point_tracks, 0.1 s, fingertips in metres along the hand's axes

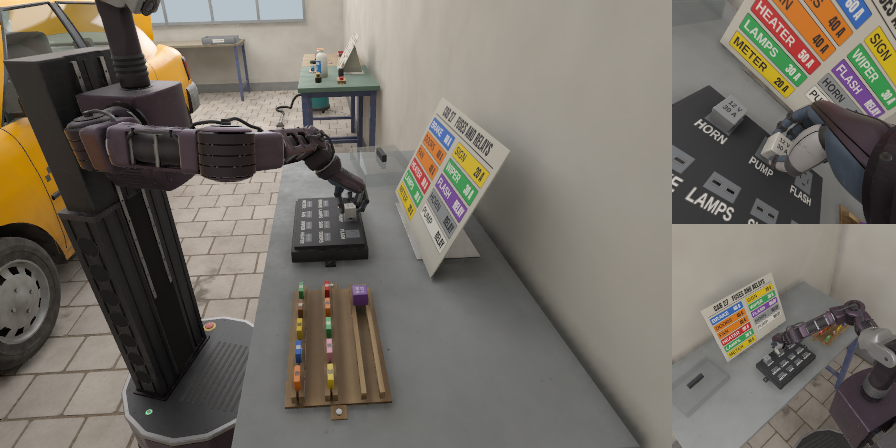R 38 -39 960, 2 86 50, 100 -5 3, 21, tips 12 20 104, 24 53 105, 4 54 105, -8 36 48, -19 34 43. Base. Camera 526, -2 -86 -51
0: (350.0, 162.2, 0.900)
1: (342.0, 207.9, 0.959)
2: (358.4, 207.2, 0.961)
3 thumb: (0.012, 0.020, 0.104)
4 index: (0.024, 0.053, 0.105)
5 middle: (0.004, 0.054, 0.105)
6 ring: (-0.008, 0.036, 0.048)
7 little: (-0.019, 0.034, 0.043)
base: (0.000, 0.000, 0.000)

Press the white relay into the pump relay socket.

0: (349.7, 166.8, 0.905)
1: (344.4, 211.8, 0.965)
2: (355.0, 211.4, 0.966)
3 thumb: (0.019, 0.066, 0.077)
4 index: (0.016, 0.032, 0.095)
5 middle: (0.004, 0.030, 0.093)
7 little: (-0.019, 0.035, 0.043)
